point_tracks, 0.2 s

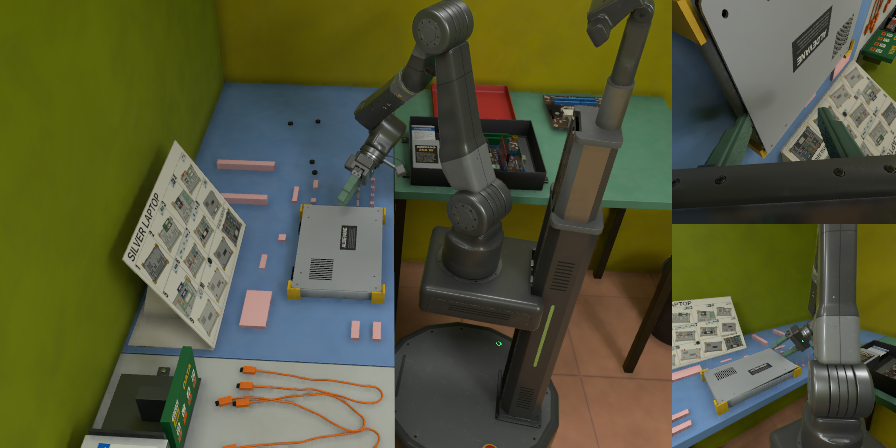R 17 -61 1747, -54 83 -12, -4 -17 -98, 66. Base. Camera 1151, 0 -76 -65
0: (366.5, 161.0, 1.761)
1: (342.1, 202.6, 1.789)
2: (341.1, 195.7, 1.704)
base: (0.000, 0.000, 0.000)

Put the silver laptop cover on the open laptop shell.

0: (366.6, 161.5, 1.766)
1: (342.3, 203.0, 1.793)
2: (341.3, 196.2, 1.709)
